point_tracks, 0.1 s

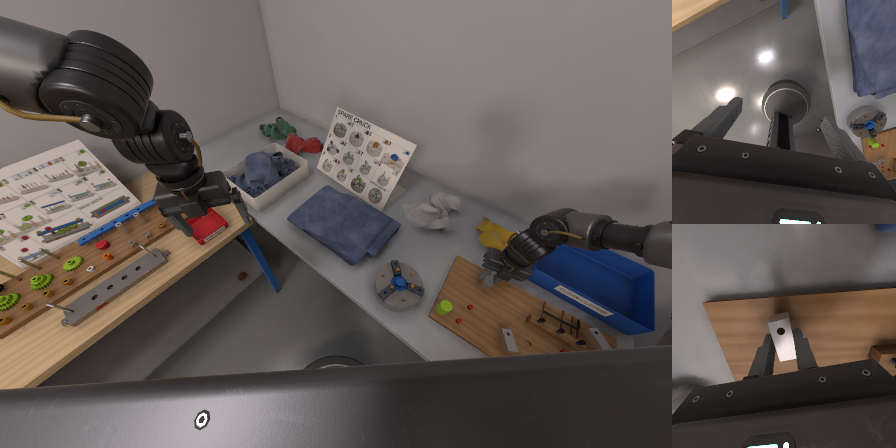R 516 181 755, 0 60 80, 89 37 -28, 26. L -259 0 490, 0 60 80, 96 -22 16, 110. Base. Camera 762, 0 -60 -80
0: (510.2, 259.9, 0.659)
1: (480.7, 273.6, 0.762)
2: (495.3, 279.6, 0.749)
10: (187.5, 182.2, 0.394)
11: (247.1, 216.6, 0.500)
12: (184.8, 229.9, 0.479)
base: (0.000, 0.000, 0.000)

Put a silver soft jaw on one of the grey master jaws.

0: (505.9, 257.2, 0.650)
1: (480.7, 273.2, 0.748)
2: (487.1, 275.6, 0.743)
10: (187.1, 182.3, 0.394)
11: (246.8, 216.7, 0.500)
12: (184.5, 230.0, 0.479)
